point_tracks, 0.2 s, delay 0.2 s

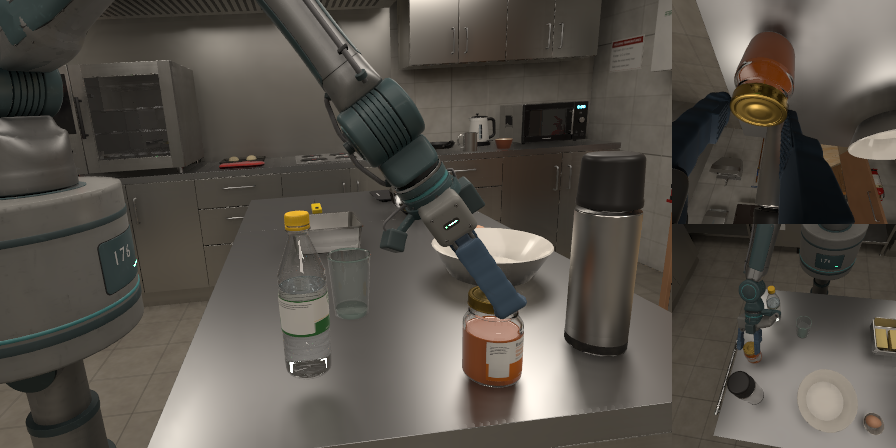R 200 73 562, 60 75 27, 1 -34 94, 59. Camera 338, -6 -97 -25
0: (440.5, 208.7, 0.530)
1: (501.6, 295.1, 0.525)
2: (481.3, 266.3, 0.599)

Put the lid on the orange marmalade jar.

0: (440.2, 209.7, 0.530)
1: (503.0, 298.8, 0.520)
2: (479.4, 265.1, 0.606)
